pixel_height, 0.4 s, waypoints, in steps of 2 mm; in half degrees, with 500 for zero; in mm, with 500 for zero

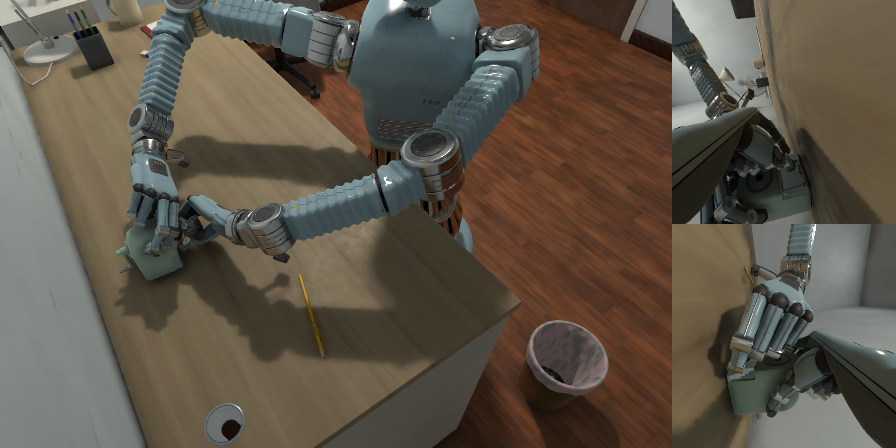R -393 657 531, -47 64 -60, 61 -26 -75, 64, tips 18 45 128, 25 125 128, 5 125 129, -10 64 57, -22 62 51. L -354 709 567, -76 50 -41, 47 -1 -88, 0, tips 17 -74 127, 18 -105 126, 7 -70 67, -10 -65 58, -22 -62 51. Camera 1487, -5 77 64, 100 6 0

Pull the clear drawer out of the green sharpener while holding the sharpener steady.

R147237414502499501485t497516500i500482498m501483497r500500500l501500500 L183240389499499500511t499517502i499483502m500502507r500500505l502501508
